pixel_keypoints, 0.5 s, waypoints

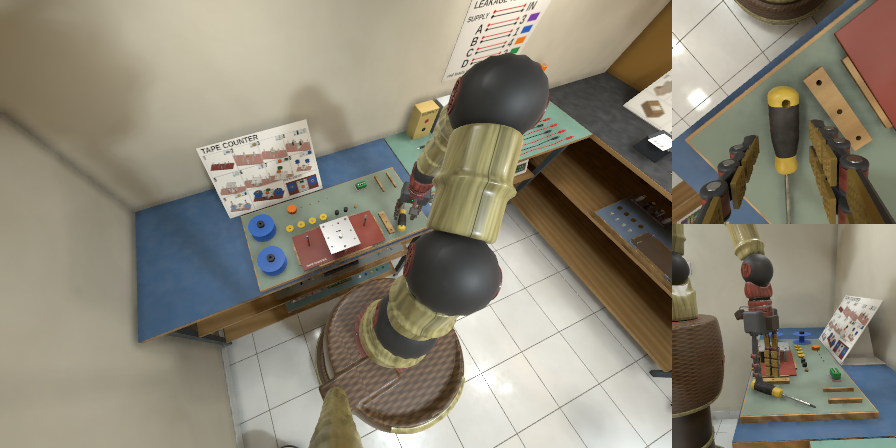R 271 -37 991, 1 43 90, -97 -20 11, 48. Camera 1728, 0 -49 -87

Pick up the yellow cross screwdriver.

R573470537573494533557490533
